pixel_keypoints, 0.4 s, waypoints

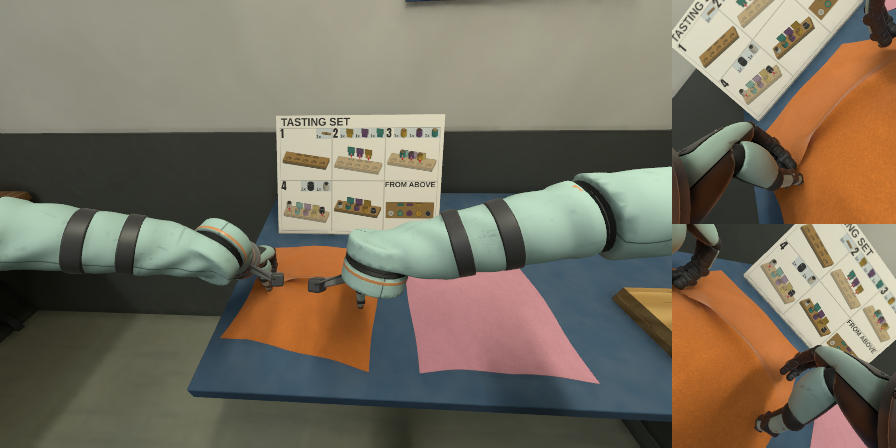R 48 123 470, 2 79 61, 8 -61 79, 57, tips 13 4 105, 17 74 105, 3 75 105. L -138 119 508, 2 79 61, -8 61 -79, 2, tips 14 -26 106, 17 -40 102, 4 -41 101. Base. Camera 413, -2 -80 -60

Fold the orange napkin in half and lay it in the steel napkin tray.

R528531527525624519524573526t500498500i500503500m500502500 L423519508433587513435579503t502489497i500500500m500500500 B500500500
